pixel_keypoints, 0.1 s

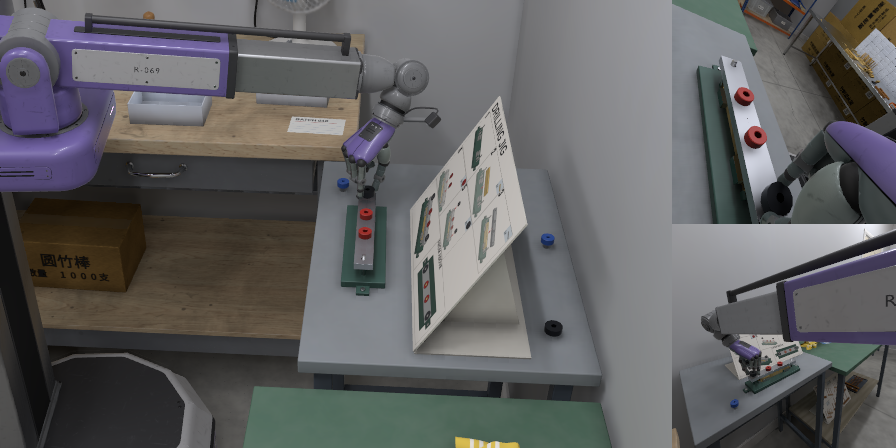R 62 -69 1754, -1 82 57, -76 36 -54, 8, tips 14 27 122, 15 68 123, 7 33 70, -8 28 65, -16 31 56. Base. Camera 1844, 1 -82 -57

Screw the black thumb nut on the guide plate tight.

R532367500536441502525452498t500498500i500502500m500500500r500500499l500500501 B500500500
